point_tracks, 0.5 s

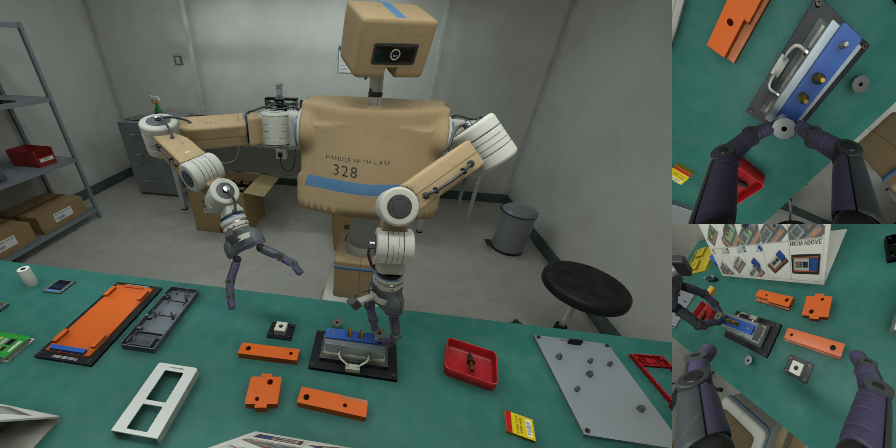R -158 146 687, 45 89 -8, -89 45 -2, 126, tips 0 -84 140, 0 84 141. L 98 241 677, -3 86 51, -48 -46 74, 21, tips 0 19 145, 0 -18 145. Base. Camera 641, 3 -86 -51
0: (242.0, 240.2, 0.697)
1: (293.7, 273.3, 0.689)
2: (235.3, 302.7, 0.686)
3: (0.000, -0.084, 0.140)
4: (0.000, 0.084, 0.141)
10: (385.3, 291.7, 0.616)
11: (373.8, 325.3, 0.693)
12: (384.7, 338.7, 0.662)
13: (0.000, 0.019, 0.145)
14: (0.000, -0.018, 0.145)
base: (0.000, 0.000, 0.000)

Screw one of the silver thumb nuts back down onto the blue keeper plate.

0: (242.1, 240.1, 0.697)
1: (293.8, 273.2, 0.689)
2: (235.4, 302.6, 0.686)
10: (385.6, 290.1, 0.613)
11: (375.2, 326.3, 0.684)
12: (383.8, 334.7, 0.665)
13: (0.000, 0.017, 0.144)
14: (0.000, -0.015, 0.145)
